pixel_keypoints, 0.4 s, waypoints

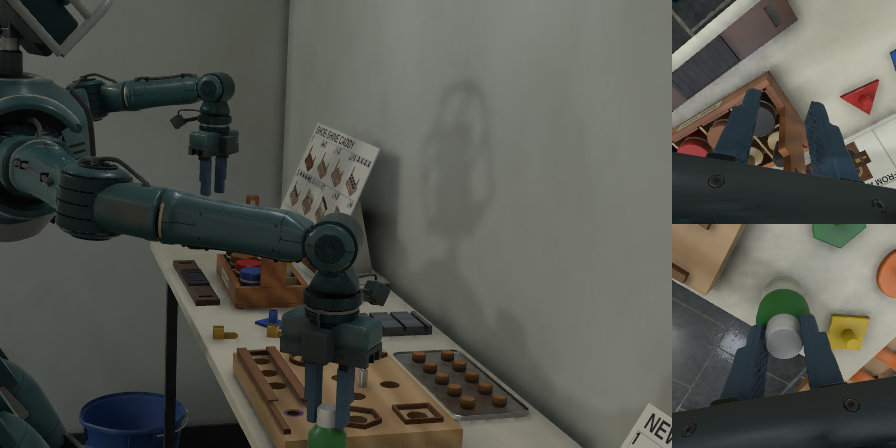R -9 225 1264, -4 98 22, 90 13 -42, 26. L -256 -74 2218, -6 98 21, 51 -15 85, 36. Base. Camera 574, 5 -98 -21

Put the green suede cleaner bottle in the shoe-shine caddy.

R498616501486758496501763505 L379359500384443499369447501 B501501500
